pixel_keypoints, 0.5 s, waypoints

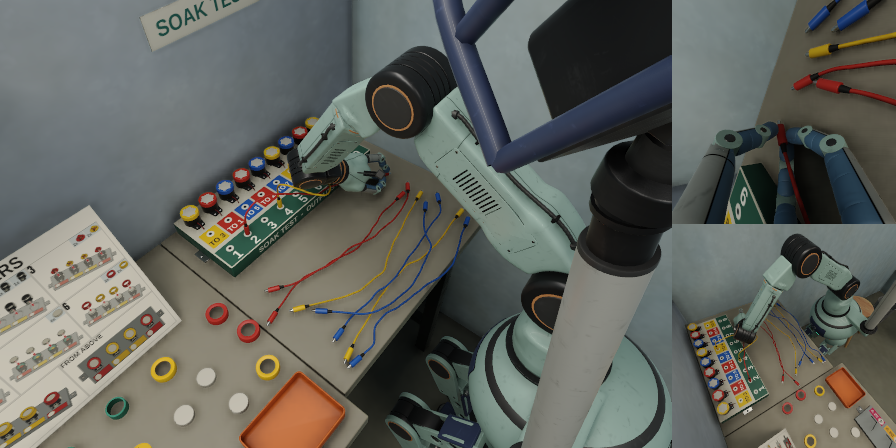R 114 -123 1102, 70 -2 72, -43 78 44, 11, tips 0 -16 147, 6 8 145, -10 10 147. Base. Camera 781, -3 -65 -76

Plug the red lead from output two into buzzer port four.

R512421500546420502542431498t500498500i503492500m502491499 B500500500
